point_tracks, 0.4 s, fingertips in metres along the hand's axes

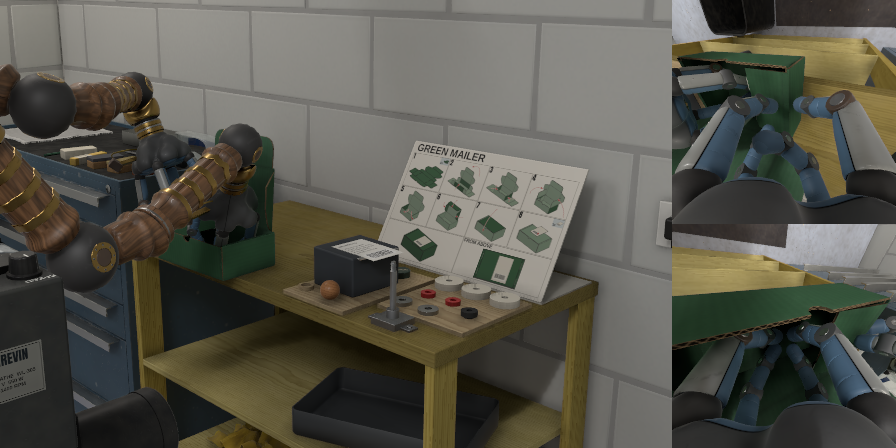R -246 54 1857, -24 72 66, -1 -68 74, 16, tips 0 -16 176, 19 0 178, 0 19 179, -18 -1 178. L -326 -21 1910, 37 93 4, -93 37 6, 47, tips 0 32 179, 26 1 180, 0 -35 179, 26 0 113. Base. Camera 573, 0 -96 -27
0: (226.0, 207.3, 1.778)
1: (216.1, 255.2, 1.844)
2: (217.6, 243.2, 1.870)
3 thumb: (0.000, -0.016, 0.176)
4 index: (0.019, 0.000, 0.178)
5 middle: (0.000, 0.019, 0.179)
6 ring: (-0.018, -0.001, 0.178)
10: (161.5, 161.0, 1.905)
11: (168.5, 218.9, 1.912)
12: (197.2, 207.2, 1.908)
13 thumb: (0.000, 0.032, 0.179)
14 index: (0.026, 0.001, 0.180)
15 middle: (0.000, -0.035, 0.179)
16 ring: (0.026, 0.000, 0.113)
base: (0.000, 0.000, 0.000)

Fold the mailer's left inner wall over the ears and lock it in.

0: (225.8, 217.2, 1.784)
1: (214.3, 271.0, 1.835)
2: (217.6, 247.3, 1.888)
3 thumb: (0.000, -0.051, 0.189)
4 index: (0.020, 0.000, 0.179)
5 middle: (0.000, 0.020, 0.179)
6 ring: (-0.033, -0.007, 0.184)
10: (162.2, 163.7, 1.872)
11: (166.3, 222.7, 1.885)
12: (196.3, 212.6, 1.881)
14 index: (0.029, 0.002, 0.181)
